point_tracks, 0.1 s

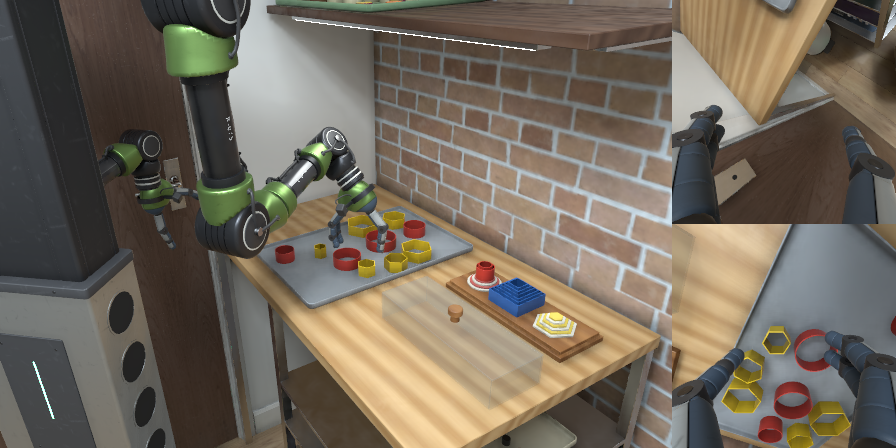R 53 45 1280, 5 91 42, -91 -14 39, 89, tips 0 -53 145, 12 52 147, -12 52 147. L -390 -10 1422, 42 51 75, -39 85 -35, 126, tips 0 75 145, 12 -74 147, -12 -74 147. Base. Camera 682, -4 -90 -43
0: (356.1, 194.5, 1.230)
1: (379.5, 245.7, 1.259)
2: (336.5, 238.7, 1.302)
3: (0.000, -0.053, 0.145)
4: (0.012, 0.052, 0.147)
5: (-0.012, 0.052, 0.147)
10: (153.8, 193.6, 1.331)
11: (170.5, 243.2, 1.396)
12: (198.1, 195.6, 1.448)
13: (0.000, 0.075, 0.145)
14: (0.012, -0.074, 0.147)
15: (-0.012, -0.074, 0.147)
base: (0.000, 0.000, 0.000)

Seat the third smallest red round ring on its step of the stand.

0: (327.1, 191.8, 1.262)
1: (351.2, 240.5, 1.298)
2: (307.9, 236.0, 1.329)
3: (0.000, -0.054, 0.145)
5: (-0.012, 0.053, 0.147)
10: (153.8, 193.6, 1.331)
11: (170.5, 243.2, 1.396)
12: (198.2, 195.6, 1.448)
